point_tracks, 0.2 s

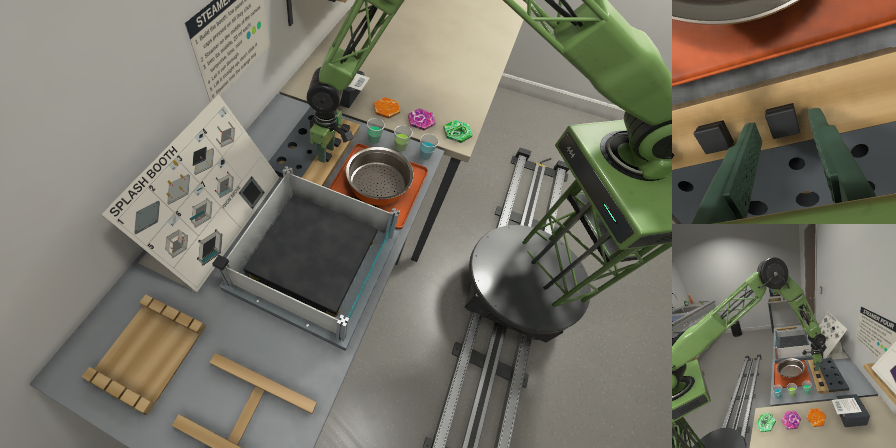R -30 -216 1196, -2 54 84, -44 75 -49, 45. Base. Camera 938, 2 -53 -84
0: (325.1, 124.4, 1.095)
1: (329.8, 146.6, 1.212)
2: (320.4, 160.6, 1.180)
base: (0.000, 0.000, 0.000)

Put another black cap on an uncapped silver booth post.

0: (325.1, 128.1, 1.107)
1: (329.8, 149.7, 1.224)
2: (320.5, 163.6, 1.192)
